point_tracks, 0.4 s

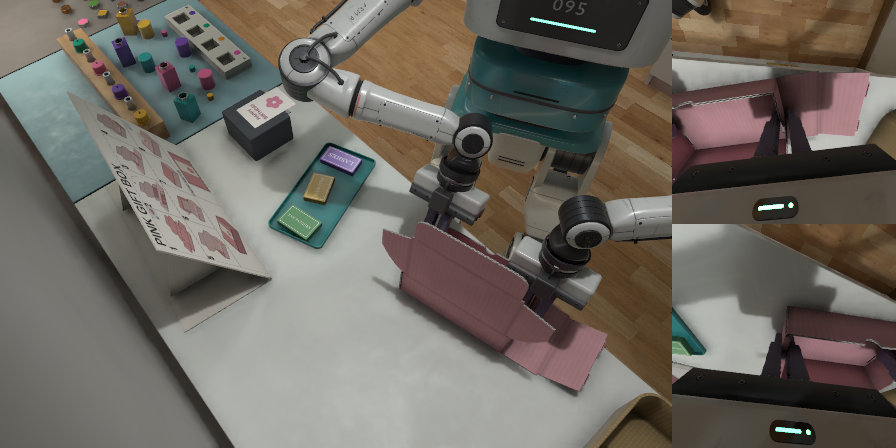R 171 57 1008, -21 79 58, 79 49 -37, 9. L 335 172 932, -8 68 73, 79 49 -37, 16. Base. Camera 910, -5 -55 -84
0: (444.1, 202.3, 0.939)
1: (417.0, 248.5, 1.014)
2: (429.6, 256.0, 1.003)
10: (546.8, 279.0, 0.844)
11: (531.2, 324.6, 0.925)
12: (512.5, 313.5, 0.939)
base: (0.000, 0.000, 0.000)

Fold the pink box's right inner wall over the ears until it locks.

0: (443.7, 202.9, 0.940)
1: (417.0, 249.1, 1.015)
2: (429.2, 256.4, 1.004)
10: (551.0, 272.8, 0.818)
11: (535.1, 318.7, 0.902)
12: (516.0, 307.2, 0.915)
